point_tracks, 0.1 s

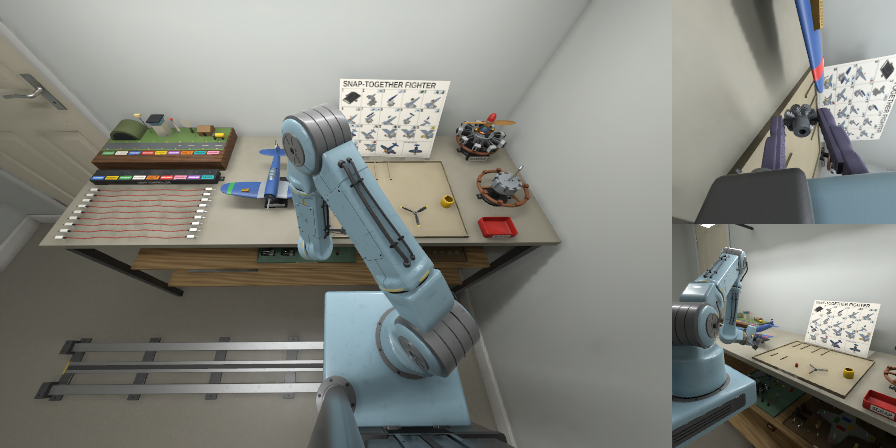R -59 -42 803, -1 -53 85, 1 -85 -53, 34. Base. Camera 721, 0 -53 -85
0: (316.3, 230.0, 0.701)
1: (318.7, 217.8, 0.817)
2: (318.2, 204.7, 0.788)
base: (0.000, 0.000, 0.000)

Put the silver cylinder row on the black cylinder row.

0: (299.9, 238.5, 0.701)
1: (304.1, 217.2, 0.799)
2: (303.6, 212.6, 0.786)
